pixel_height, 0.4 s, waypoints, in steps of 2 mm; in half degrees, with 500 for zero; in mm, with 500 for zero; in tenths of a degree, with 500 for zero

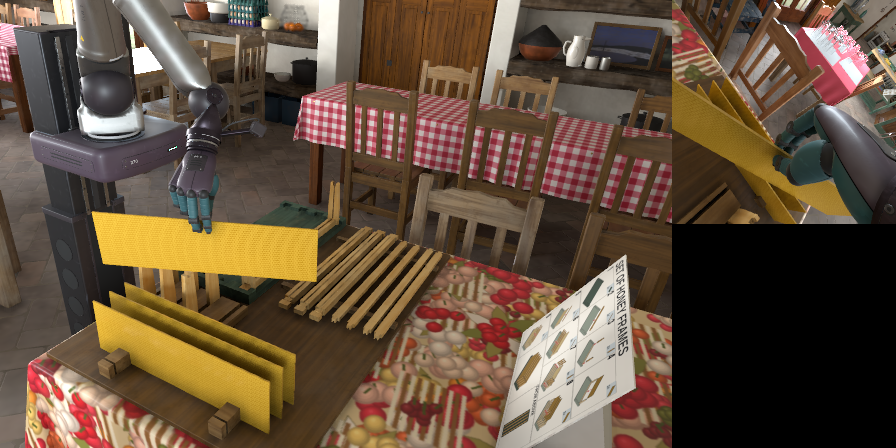R -226 458 875, -1 100 -1, -7 -1 -100, 0, tips 15 39 123, 24 53 125, 6 53 125, -10 42 56, -22 42 51. Base. Camera 1526, 2 45 89, 100 -5 0

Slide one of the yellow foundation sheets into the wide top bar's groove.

R246191535498449501500t501510496i499496498m500496498r500499501l500500500 B500500500
